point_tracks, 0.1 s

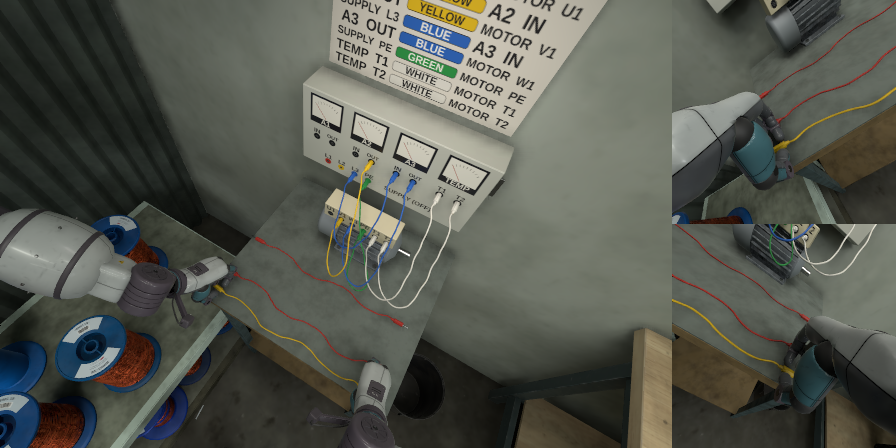R 67 401 796, -8 52 85, 49 -72 49, 6, tips 24 39 133, 26 77 135, 9 54 93. L -320 179 897, -8 53 85, -55 69 -47, 6, tips 24 -39 133, 26 -77 135, 8 -54 93. Base. Camera 879, 8 -53 -85
0: (371.0, 381.8, 0.694)
1: (360.2, 392.5, 0.789)
2: (365.0, 382.0, 0.802)
3: (0.024, 0.039, 0.133)
4: (0.026, 0.077, 0.135)
5: (0.009, 0.054, 0.093)
10: (207.5, 270.7, 0.796)
11: (215.1, 291.9, 0.891)
12: (222.1, 284.4, 0.904)
13: (0.024, -0.039, 0.133)
14: (0.026, -0.077, 0.135)
15: (0.008, -0.054, 0.093)
base: (0.000, 0.000, 0.000)

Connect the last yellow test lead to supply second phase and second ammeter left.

0: (371.1, 381.4, 0.695)
1: (360.9, 390.9, 0.792)
2: (364.6, 382.9, 0.802)
3: (0.024, 0.043, 0.133)
4: (0.026, 0.073, 0.136)
10: (207.9, 270.6, 0.797)
11: (216.3, 290.9, 0.894)
12: (221.6, 285.2, 0.903)
13: (0.024, -0.042, 0.133)
14: (0.026, -0.072, 0.135)
